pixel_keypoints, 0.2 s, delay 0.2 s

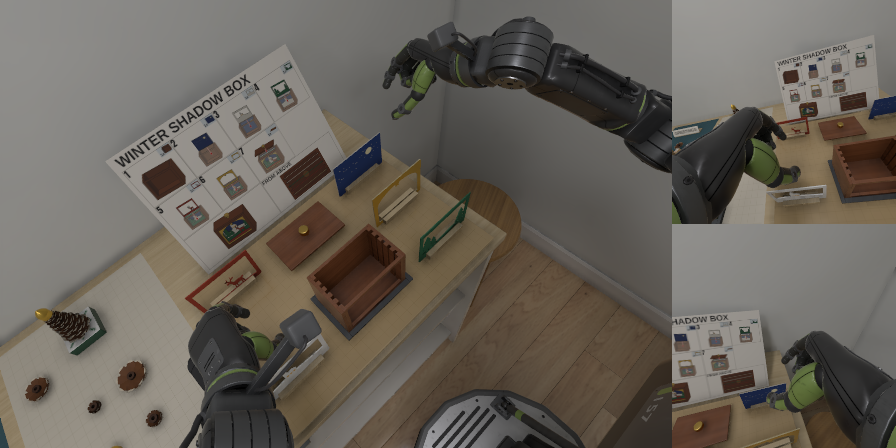R 96 -221 657, -50 43 75, -19 -90 38, 35, tips 15 9 125, 15 74 125, 7 44 75, -10 40 66, -21 39 59. L -103 134 512, 24 10 97, 83 50 -25, 31, tips 15 -13 124, 15 -74 125, 6 -43 74, -10 -40 67, -21 -39 60. Base. Camera 728, -15 -52 -84

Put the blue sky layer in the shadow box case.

R559234603535334592526313584t501514498i501488498m500500498r500500498l500500499 L390687635442688600428671594t500486499i502512498m500500498r500499499l500500498 B500500500
